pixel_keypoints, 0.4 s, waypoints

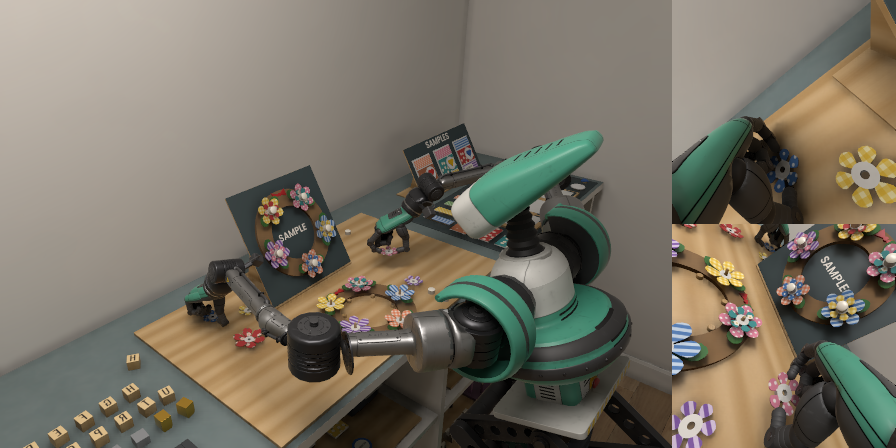R 146 83 1526, 0 89 46, -100 1 -2, 23, tips 17 20 106, 17 72 107, 6 44 70, -10 41 62, -21 39 57. L -306 238 1367, 0 89 46, 75 30 -59, 29, tips 16 -17 107, 16 -78 108, 7 -44 74, -10 -40 66, -22 -40 59. Base. Camera 829, -2 -89 -45

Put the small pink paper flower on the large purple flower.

R544507451548564456537569447t500500500i500499500m500500500r500500500l500500501 L371582501384650499370636502t501503500i500500500m500500500r500500500l500500500 B500500500
